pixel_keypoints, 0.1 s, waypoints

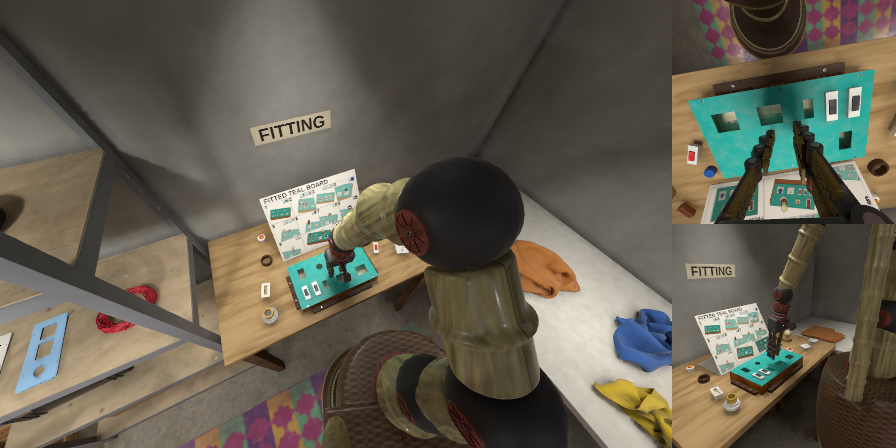R 0 176 866, -8 48 87, -95 22 -21, 29. Base. Camera 906, 0 -60 -80

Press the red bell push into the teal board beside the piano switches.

R510547509512558512500562513 B500501500
